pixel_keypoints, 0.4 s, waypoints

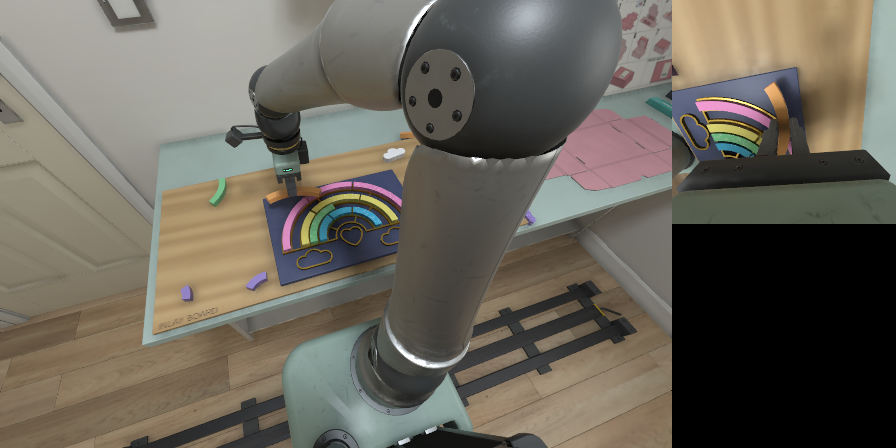R -102 -84 615, -1 57 82, -21 -80 56, 16. Base. Head -17 55. Camera 1332, 0 -57 -82

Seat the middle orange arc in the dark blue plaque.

R497374527498441531497432516 B500500500 E499500
